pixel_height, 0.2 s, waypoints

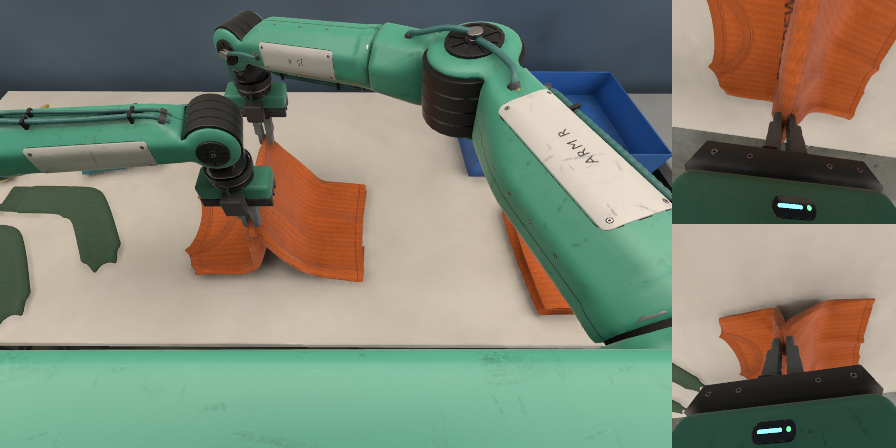R -152 497 539, 0 100 0, 100 0 -1, 8. L -154 496 325, 1 100 1, 100 -1 0, 8. Base. Head 0 57. Camera 669, 0 84 54, 100 0 0

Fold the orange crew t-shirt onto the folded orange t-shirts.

R251127200500500500499 L233210200500500500499 B500500500
